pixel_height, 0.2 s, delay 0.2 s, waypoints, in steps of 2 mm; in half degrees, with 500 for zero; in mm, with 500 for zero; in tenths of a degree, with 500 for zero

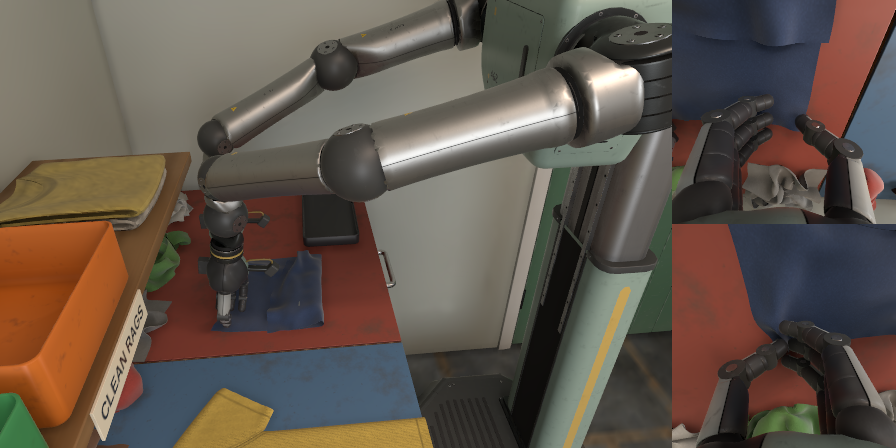R -256 696 917, 0 100 -4, 2 -4 -100, 0, tips 0 -5 141, 23 4 143, 0 11 145, -23 2 143. L -233 683 741, -13 99 3, 0 3 -100, 25, tips 0 22 145, 23 -21 146, 0 -21 147, -23 -21 147. Base. Camera 1511, -1 54 84, 100 3 0

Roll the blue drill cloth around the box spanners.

R233264406500500500500t500508496i500500500m500492498r500500500 L227313411500500501504t500503500i500497500m500499500r500497500 B500500500
